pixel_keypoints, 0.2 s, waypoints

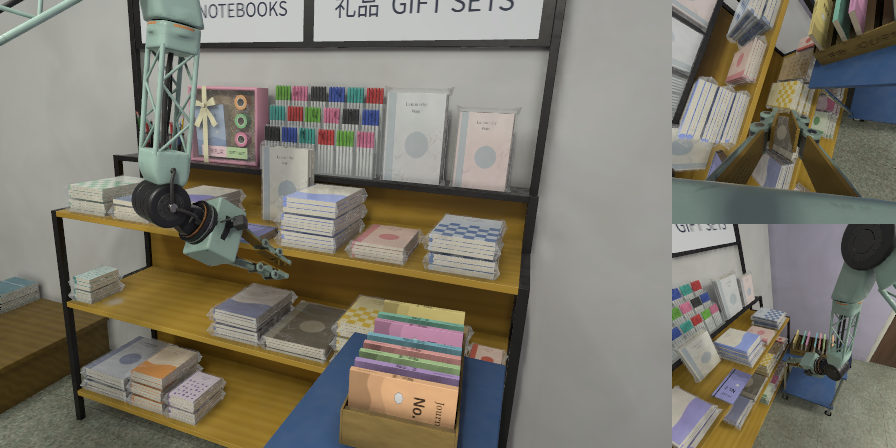R -137 103 1129, 57 43 70, -13 89 -44, 21. Base. Camera 590, 4 -97 -26

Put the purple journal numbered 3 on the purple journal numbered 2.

R423530468459561463455584458
